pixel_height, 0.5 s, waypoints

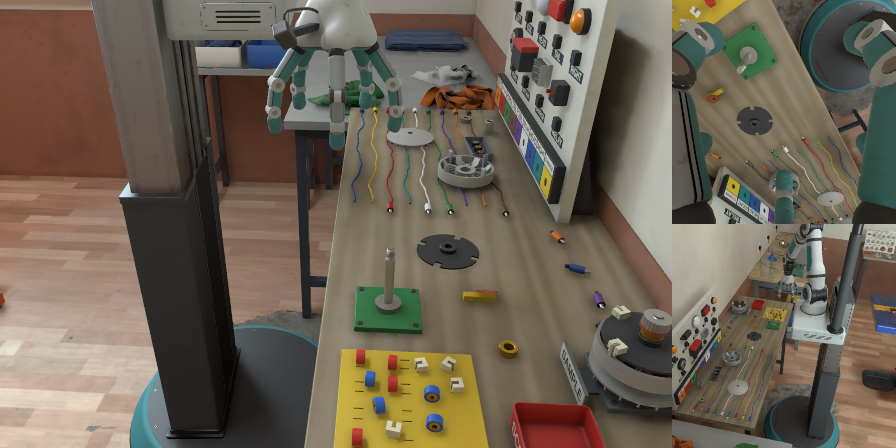R -3 256 711, -1 100 0, -4 0 100, 140, tips 0 -78 147, 74 -24 148, 46 63 148, -46 63 148, -74 -24 148. Base. Camera 565, 0 51 86, 100 0 0

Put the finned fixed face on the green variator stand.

R395094299501526500479t500509500i483506500m490486500r510486500l517506500 B500500500
